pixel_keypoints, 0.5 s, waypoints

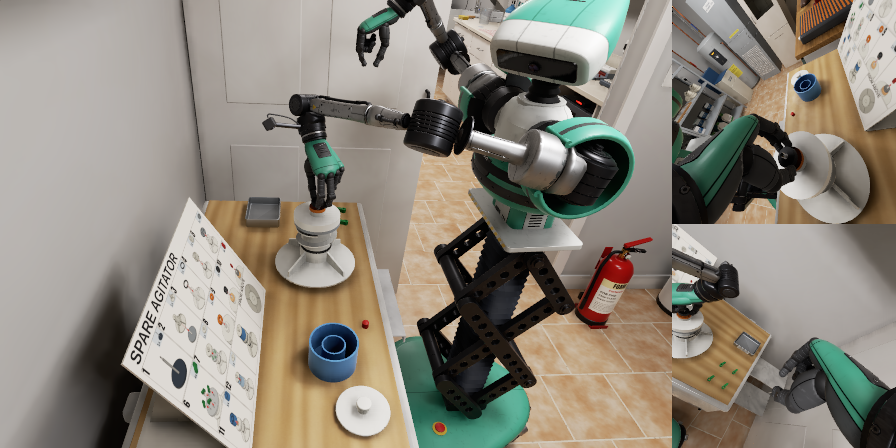R 92 -440 1181, -6 83 56, -99 -1 -10, 7, tips 15 31 124, 15 62 125, 6 44 75, -10 40 66, -21 39 59. L -44 -60 1049, -7 83 55, -50 -51 70, 26, tips 14 -26 124, 24 -67 125, 6 -68 126, -10 -43 55, -22 -42 50. Base. Camera 751, 6 -83 -56

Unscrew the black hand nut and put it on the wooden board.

R538185500539257500527257500t500500500i500501500m500500500r500500500l500500499 L483392501486454505474468497t500505500i500496500m500497500r500500500l500500500 B500500500
